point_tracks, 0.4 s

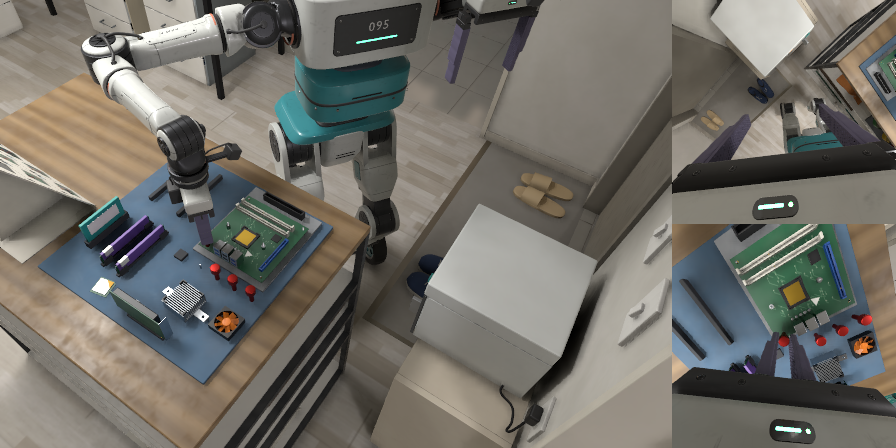R -271 20 1029, -5 63 78, 36 74 -57, 19. L 293 -313 1007, -6 62 78, -92 26 -28, 128. Base. Camera 903, 6 -62 -78
0: (194.3, 193.3, 0.936)
1: (202.0, 225.4, 1.040)
2: (206.0, 239.6, 1.018)
10: (498.2, 11.8, 0.913)
11: (448.1, 74.9, 0.987)
12: (509.7, 61.9, 1.028)
base: (0.000, 0.000, 0.000)

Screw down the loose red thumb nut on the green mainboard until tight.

0: (194.0, 193.6, 0.935)
1: (203.9, 228.6, 1.035)
2: (204.0, 236.3, 1.023)
